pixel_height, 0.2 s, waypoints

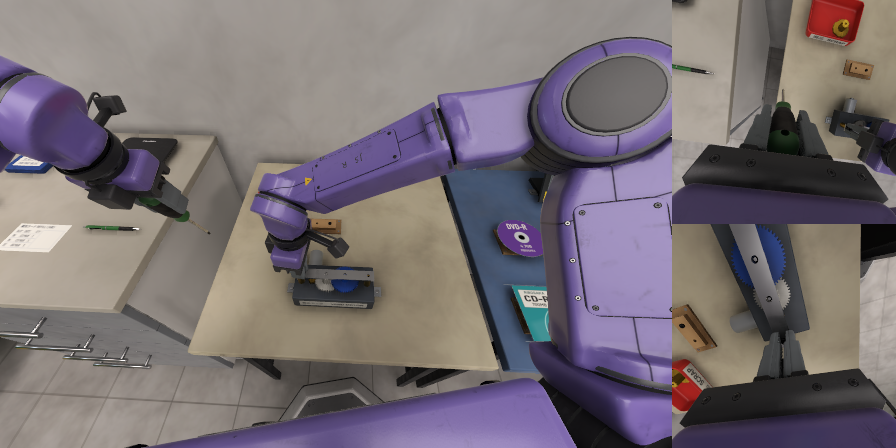R -77 477 250, 0 100 0, -16 0 -99, 8. L -292 320 296, 2 95 31, 100 0 -5, 35. Base. Head -8 52. Camera 575, 0 79 62, 100 0 0

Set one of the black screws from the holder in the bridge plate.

R298269097500500500492 L166202254500500500490 B500500500
